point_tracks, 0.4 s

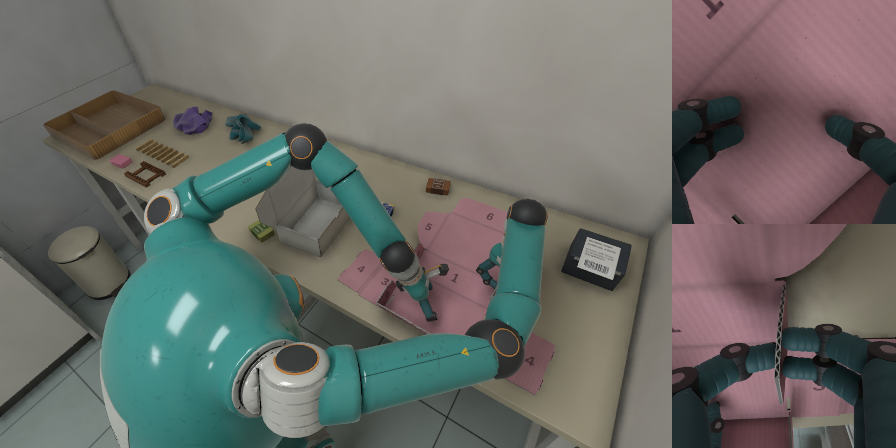R 400 162 914, 4 76 65, 78 38 -49, 0, tips 0 -10 129, 12 6 130, -12 5 130. L 240 199 953, 47 56 69, 9 74 -66, 60, tips 0 39 138, 12 -38 139, -12 -38 139. Base. Camera 855, -10 -70 -71
0: (510.7, 254.5, 0.836)
1: (493.4, 287.0, 0.919)
2: (501.5, 290.8, 0.909)
3: (0.000, -0.010, 0.129)
4: (0.012, 0.006, 0.130)
5: (-0.012, 0.005, 0.130)
10: (413.3, 279.3, 0.870)
11: (432.6, 314.6, 0.926)
12: (424.4, 287.2, 0.979)
13: (0.000, 0.039, 0.138)
14: (0.012, -0.038, 0.139)
15: (-0.012, -0.038, 0.139)
base: (0.000, 0.000, 0.000)

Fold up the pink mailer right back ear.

0: (509.4, 256.8, 0.827)
1: (492.4, 288.3, 0.912)
2: (500.5, 292.2, 0.902)
3: (0.000, 0.001, 0.122)
4: (0.012, -0.005, 0.124)
5: (-0.012, -0.005, 0.125)
10: (412.9, 281.9, 0.876)
11: (431.7, 317.0, 0.933)
12: (423.4, 288.3, 0.988)
13: (0.000, 0.043, 0.140)
15: (-0.012, -0.038, 0.140)
